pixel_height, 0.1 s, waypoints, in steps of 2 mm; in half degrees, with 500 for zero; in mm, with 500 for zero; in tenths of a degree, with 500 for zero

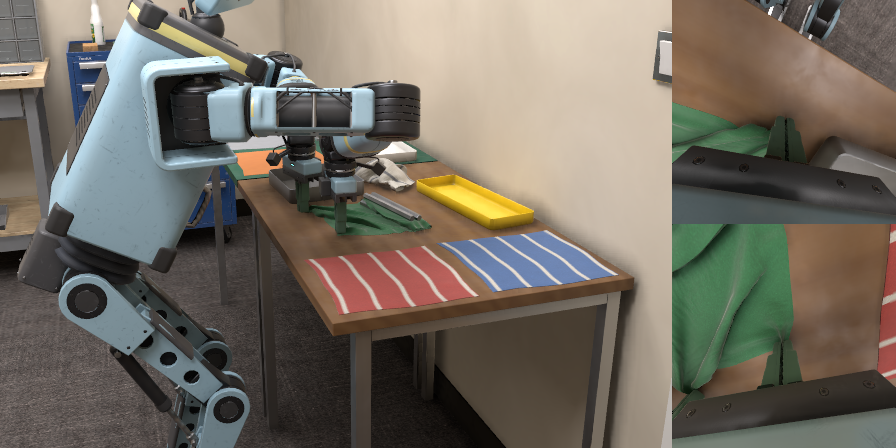R 2 584 1612, -1 100 -1, 21 -1 -98, 2. L -87 585 1760, 0 100 0, -51 0 86, 2. Base. Camera 1381, 0 34 94, 100 1 0

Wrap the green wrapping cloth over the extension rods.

R339226399500501500498 L302206398500500500498 B500500500
